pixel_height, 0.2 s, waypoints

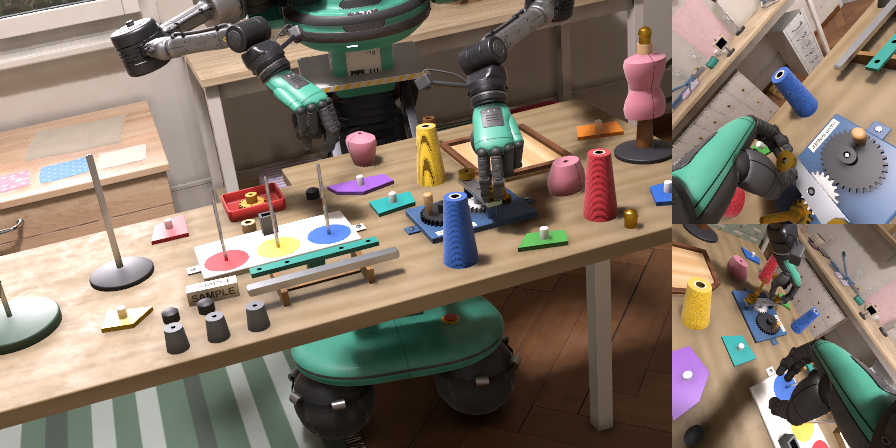R -110 530 1481, 0 100 0, 78 0 -63, 30, tips 15 24 125, 24 69 125, 6 69 126, -10 40 66, -22 39 60. L 168 608 1365, -1 100 1, 1 -1 100, 20, tips 17 -31 124, 24 -66 125, 6 -66 125, -9 -40 59, -21 -39 54. Camera 671, -6 42 91, 99 14 0

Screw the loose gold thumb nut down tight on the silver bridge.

R316143140500500500501t500500500m500500500r500500500l500500500 L489187065499544501486t499480492i498512496m500514495r500499499l500499499
